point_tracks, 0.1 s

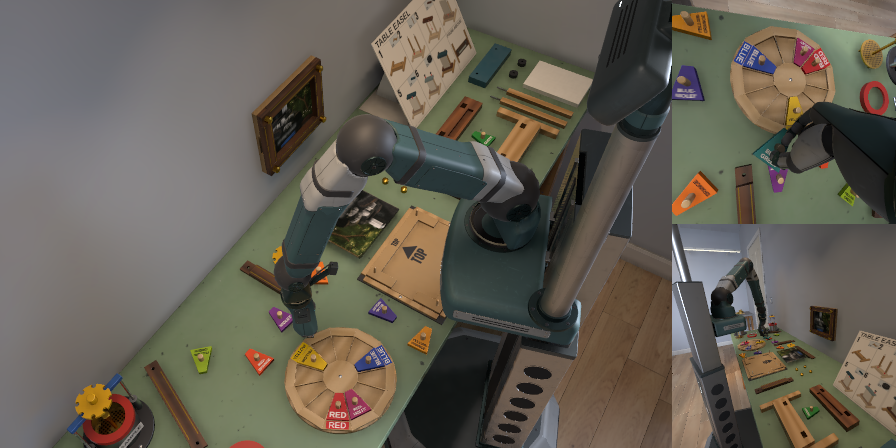R -69 206 1515, -7 0 100, 14 99 1, 0, tips 17 38 123, 18 60 109, 6 44 74. Base. Camera 1424, -3 -60 -80
0: (306.2, 320.2, 1.395)
1: (304.4, 308.2, 1.515)
2: (305.6, 316.8, 1.515)
3: (0.017, 0.038, 0.123)
4: (0.018, 0.060, 0.109)
5: (0.006, 0.044, 0.074)
base: (0.000, 0.000, 0.000)

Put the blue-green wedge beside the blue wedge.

0: (320.6, 332.6, 1.378)
1: (331.6, 319.8, 1.496)
2: (330.1, 328.5, 1.496)
3: (0.018, 0.045, 0.121)
4: (0.018, 0.057, 0.108)
